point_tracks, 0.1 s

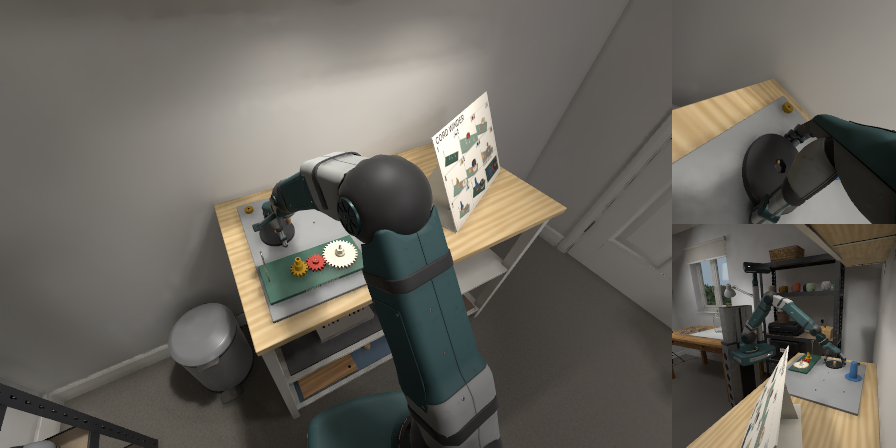R -176 20 832, 0 70 71, -52 -61 60, 96, tips 15 -11 123, 21 107 124, 4 105 125. Base. Camera 630, 0 -71 -71
0: (268.9, 198.6, 0.747)
1: (283.7, 242.4, 0.797)
2: (268.1, 218.0, 0.867)
3: (0.015, -0.011, 0.123)
4: (0.021, 0.107, 0.124)
5: (0.004, 0.105, 0.125)
base: (0.000, 0.000, 0.000)

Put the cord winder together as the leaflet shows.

0: (268.8, 198.7, 0.746)
1: (283.7, 242.5, 0.797)
2: (268.2, 218.0, 0.867)
3: (0.015, -0.004, 0.125)
4: (0.021, 0.105, 0.124)
5: (0.004, 0.103, 0.126)
